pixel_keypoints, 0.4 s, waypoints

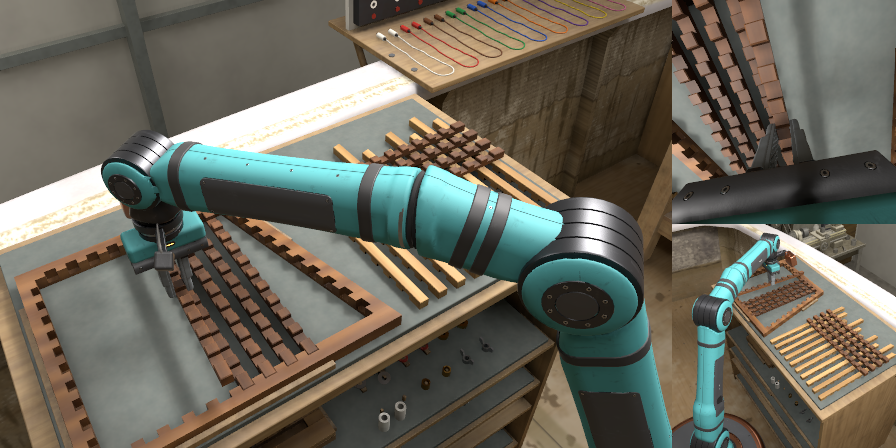R -246 95 949, 3 75 67, -87 35 -35, 17. Camera 788, -2 -74 -67

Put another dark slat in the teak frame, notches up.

R316529510340606506327615512
